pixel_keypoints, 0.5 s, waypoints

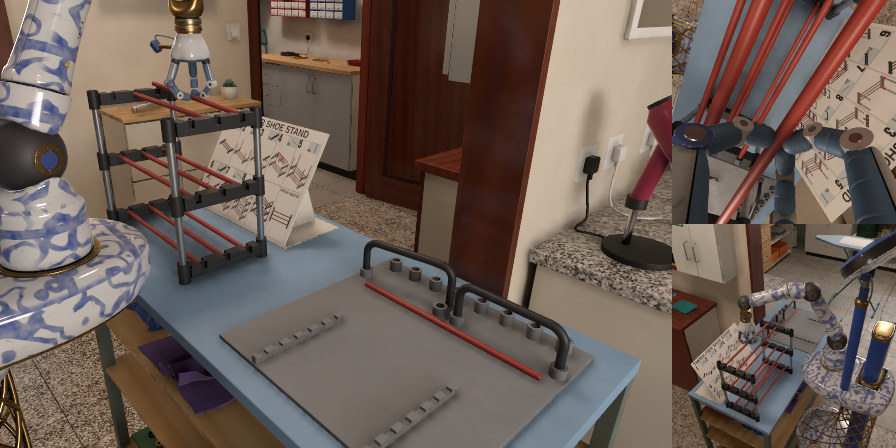R -333 -293 1215, -3 90 43, 74 -27 62, 5, tips 0 -17 132, 5 4 132, -5 4 132. Base. Camera 1366, 2 -92 -40

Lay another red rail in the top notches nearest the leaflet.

R355241501357321502363319498t500515490i483489483m517489483 B500500500
